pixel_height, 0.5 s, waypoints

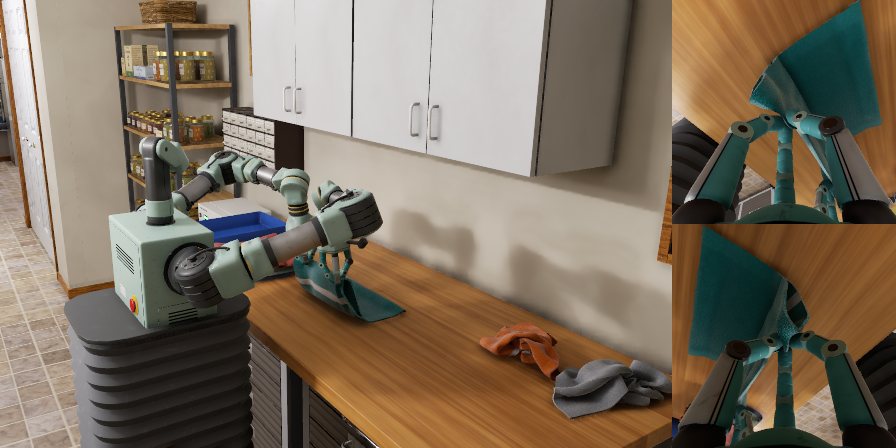R 9 632 1646, 12 99 7, -85 14 -52, 6, tips 0 -9 147, 10 7 145, -9 7 146. L -87 632 1803, 12 99 7, 84 -14 52, 2, tips 0 10 147, 0 -7 144, -9 -4 145. Base. Camera 765, 0 28 96, 100 -1 0

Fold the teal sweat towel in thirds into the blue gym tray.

R338253204501529503512t500523486i475484482m525484480 L321234205502530503515t500477486i482518482m524512483 B500500500
